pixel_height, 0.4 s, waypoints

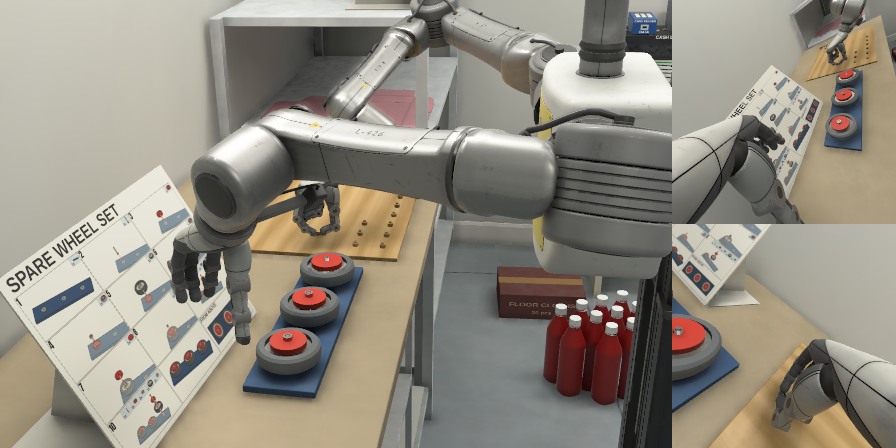R -60 670 1460, -2 100 -9, -100 -3 -4, 0, tips 18 39 122, 19 61 124, 7 48 69, -11 47 61. L -149 476 831, 0 100 0, 55 0 -83, 104, tips 9 10 133, 25 -112 135, 6 -113 135, -11 -113 131. Base. Camera 708, -1 41 91, 100 4 0

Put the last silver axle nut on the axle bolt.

R320234066491478500500t501510496i501490495m500500499r500500500 L224308231 B500500500
